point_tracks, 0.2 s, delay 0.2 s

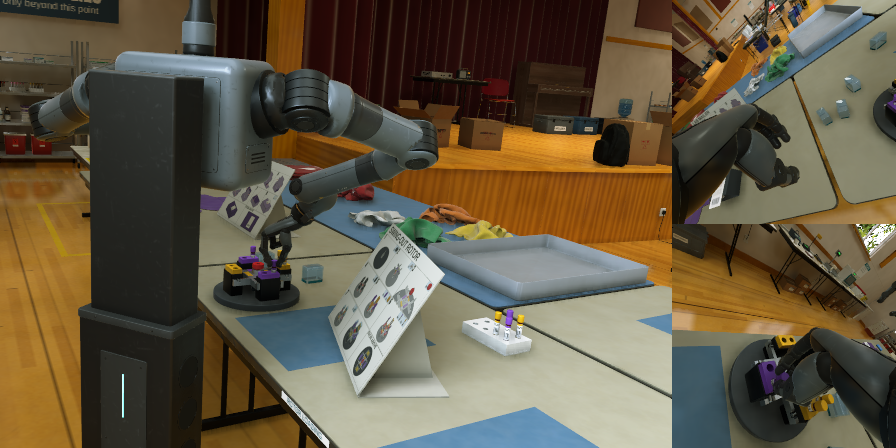R -164 100 1722, -9 96 25, -96 -15 24, 6, tips 17 34 123, 24 57 125, 6 58 125, -14 43 56. L -434 -144 1961, -8 97 22, -75 9 -65, 39, tips 17 -19 124, 26 -74 125, 6 -75 124, -13 -40 66. Base. Camera 1425, 8 -97 -23
0: (276.8, 217.2, 1.692)
1: (278.2, 261.5, 1.719)
2: (268.9, 259.8, 1.725)
3: (0.017, 0.034, 0.123)
4: (0.024, 0.057, 0.125)
5: (0.006, 0.058, 0.125)
6: (-0.014, 0.043, 0.056)
10: (193.4, 136.0, 1.934)
11: (183.5, 176.0, 1.942)
12: (200.9, 175.2, 1.980)
13: (0.017, -0.019, 0.124)
14: (0.026, -0.074, 0.125)
15: (0.006, -0.075, 0.124)
16: (-0.013, -0.040, 0.066)
base: (0.000, 0.000, 0.000)

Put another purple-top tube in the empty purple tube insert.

0: (276.8, 217.1, 1.692)
1: (279.0, 261.5, 1.718)
2: (268.4, 259.6, 1.725)
3: (0.017, 0.033, 0.123)
4: (0.024, 0.060, 0.125)
5: (0.006, 0.060, 0.125)
6: (-0.013, 0.042, 0.057)
10: (193.4, 136.0, 1.934)
11: (183.6, 176.0, 1.942)
12: (201.0, 175.2, 1.980)
16: (-0.013, -0.041, 0.065)
